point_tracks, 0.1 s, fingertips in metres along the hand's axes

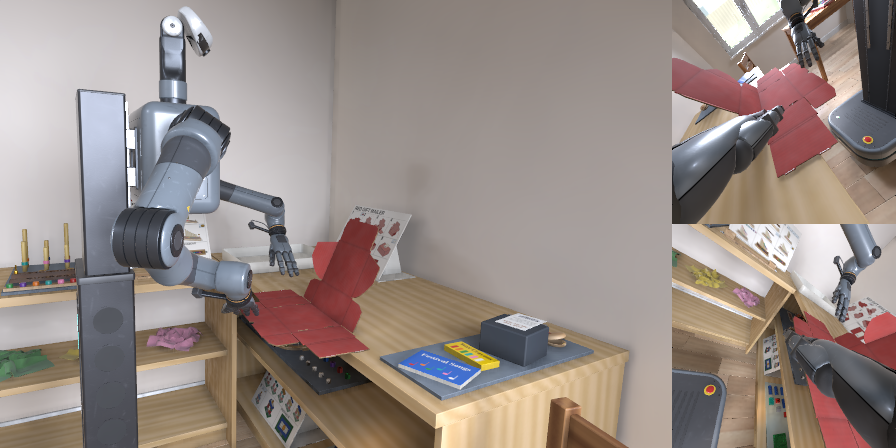R -260 290 1180, -4 98 20, -3 -20 98, 28, tips 59 103 74, 33 144 95, 6 153 101, -22 144 97. L -214 173 1622, -10 99 12, -49 -16 86, 28, tips 58 -103 74, 33 -143 96, 6 -152 102, -22 -141 101. Base. Camera 1216, 3 -99 -13
0: (235.3, 290.6, 1.156)
1: (233.6, 338.3, 1.156)
2: (237.1, 330.1, 1.204)
3 thumb: (0.059, 0.103, 0.074)
4 index: (0.033, 0.144, 0.095)
5 middle: (0.006, 0.153, 0.101)
6 ring: (-0.022, 0.144, 0.097)
10: (278.2, 238.2, 1.607)
11: (272.9, 269.5, 1.643)
12: (277.9, 272.8, 1.602)
13 thumb: (0.058, -0.103, 0.074)
14 index: (0.033, -0.143, 0.096)
15 middle: (0.006, -0.152, 0.102)
16 ring: (-0.022, -0.141, 0.101)
base: (0.000, 0.000, 0.000)

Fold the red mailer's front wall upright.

0: (223.1, 304.6, 1.138)
1: (222.6, 351.6, 1.150)
2: (226.5, 341.3, 1.196)
3 thumb: (0.058, 0.103, 0.074)
4 index: (0.033, 0.145, 0.094)
5 middle: (0.006, 0.152, 0.101)
10: (285.0, 237.9, 1.561)
11: (276.8, 270.3, 1.588)
12: (281.6, 273.4, 1.547)
15 middle: (0.006, -0.153, 0.101)
16 ring: (-0.022, -0.144, 0.097)
